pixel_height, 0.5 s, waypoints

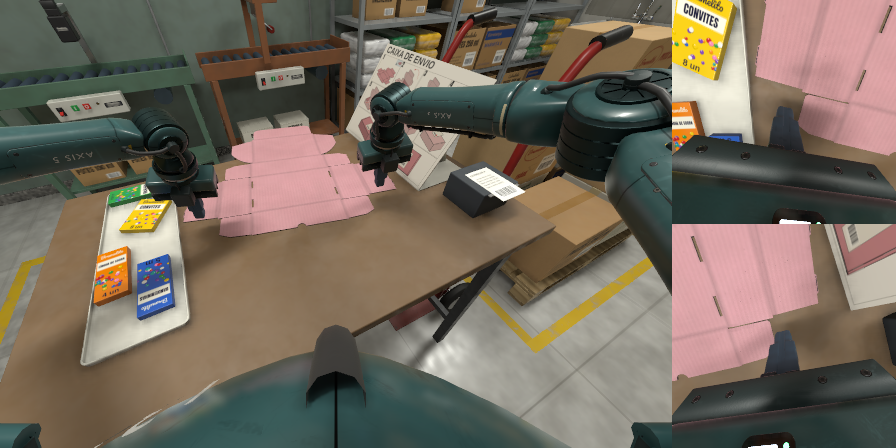R 110 384 526, 4 97 24, 96 -10 24, 0. L -306 390 418, -15 97 18, 96 11 24, 0. Base. Head 0 46. Camera 450, 0 72 70, 100 0 0

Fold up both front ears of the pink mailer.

R378198010500500500500 L210226009500501500501 B500500500
